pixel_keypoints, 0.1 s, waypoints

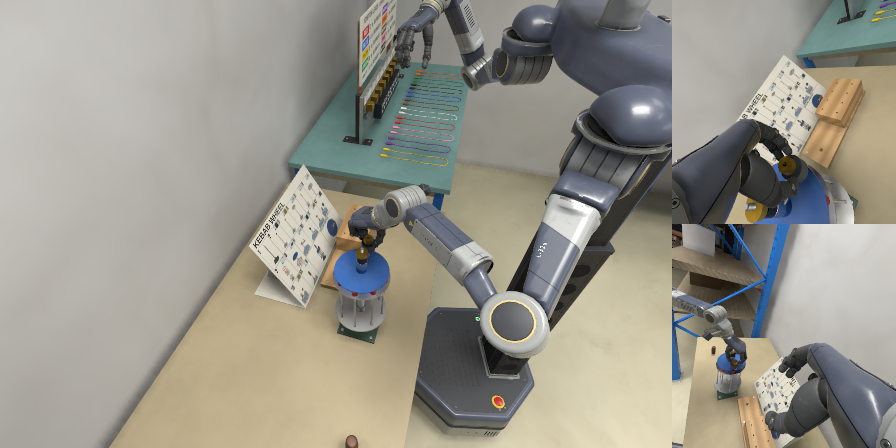R 215 -436 966, 0 94 35, -83 20 -52, 56, tips 15 11 124, 24 82 125, 7 82 126, -10 40 66, -21 39 60. L 89 39 950, 5 70 71, 65 51 -56, 30, tips 15 -24 124, 24 -69 126, 7 -69 126, -10 -40 65, -21 -39 59. Base. Camera 1753, -4 -71 -71

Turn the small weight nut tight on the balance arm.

R581183501588260503566258499t500500500i500500500m500500500r500500499l500500500 L533470500540522511525519489t500499500i500500500m500500500r500500501l500499501 B500500500
